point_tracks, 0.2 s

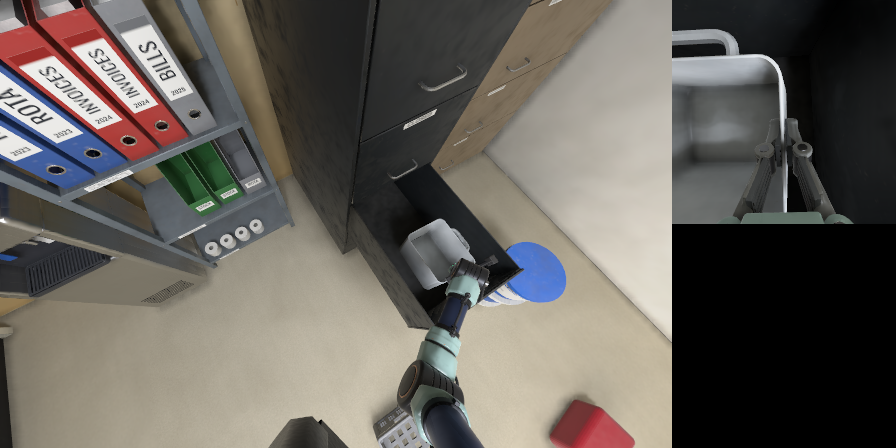R 424 177 852, 33 18 93, 47 82 -33, 3. Base. Head -50 69. Camera 1494, 0 -36 -93
0: (461.4, 273.9, 0.741)
1: (454.1, 270.7, 0.855)
2: (458.3, 276.4, 0.848)
base: (0.000, 0.000, 0.000)
head: (-0.874, 1.200)

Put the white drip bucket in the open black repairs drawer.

0: (453.9, 280.0, 0.785)
1: (447.9, 276.2, 0.900)
2: (451.3, 281.1, 0.893)
head: (-0.876, 1.199)
